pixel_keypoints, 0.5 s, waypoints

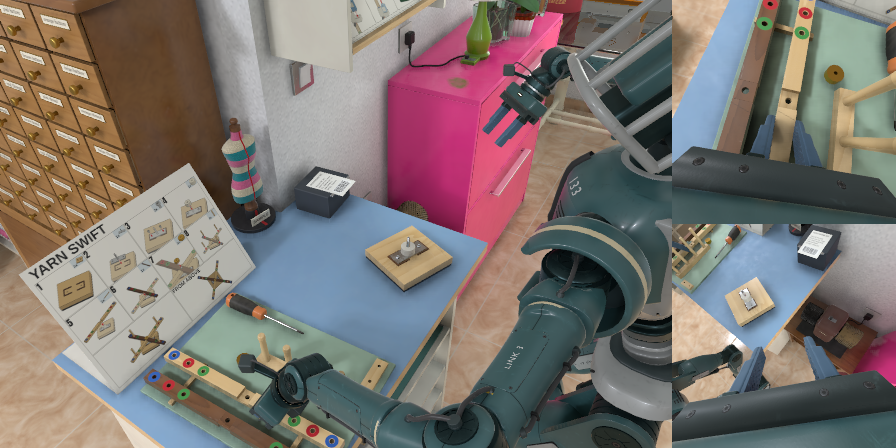R 385 -217 1275, -58 72 39, -24 -61 76, 55. L -135 336 980, -44 46 77, 51 -57 64, 26. Base. Camera 909, -6 -77 -64

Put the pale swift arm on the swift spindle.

L451731486429748480423761496 B500500500
